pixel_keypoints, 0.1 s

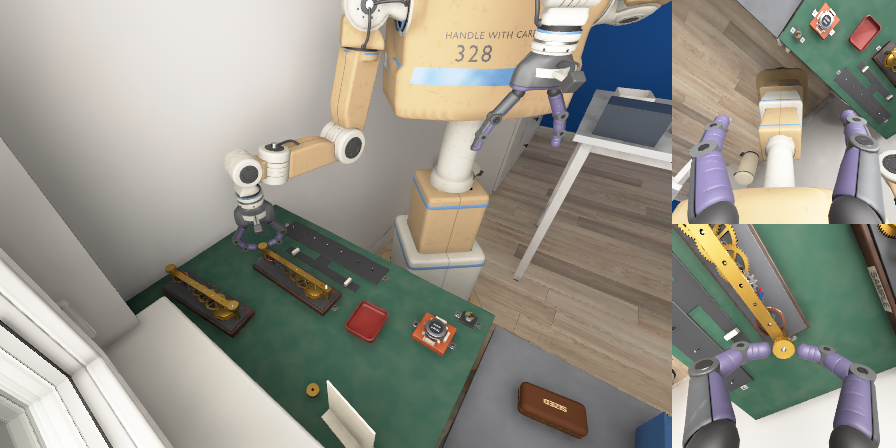R -189 62 806, 3 76 64, -95 21 -21, 26, tips 0 -22 130, 0 21 131. L 332 -151 570, 3 77 64, -100 5 -2, 126, tips 0 75 146, 0 -74 147. Base. Camera 1448, -2 -77 -64

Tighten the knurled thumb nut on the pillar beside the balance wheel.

R418480499436527510418542488t500500500i500500500 L705270500 B500500500
